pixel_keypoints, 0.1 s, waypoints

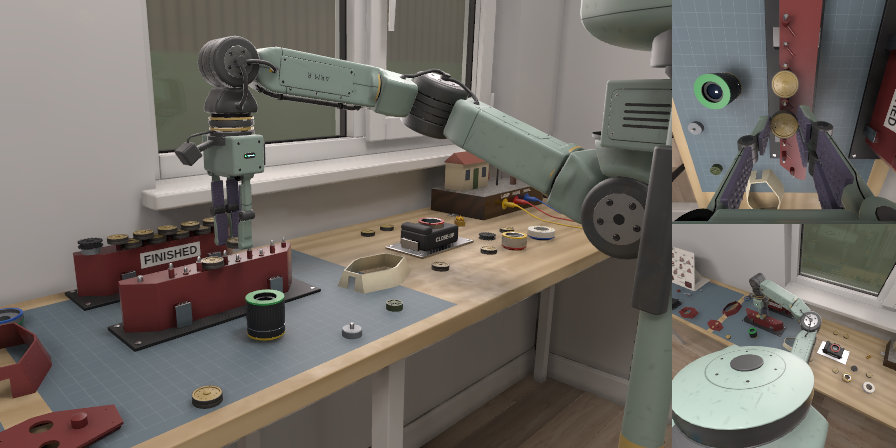R -148 15 832, 0 97 24, -68 -17 71, 31. Base. Camera 1113, 0 -97 -24

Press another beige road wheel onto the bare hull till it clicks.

R396403503403525516396520490 B500500500
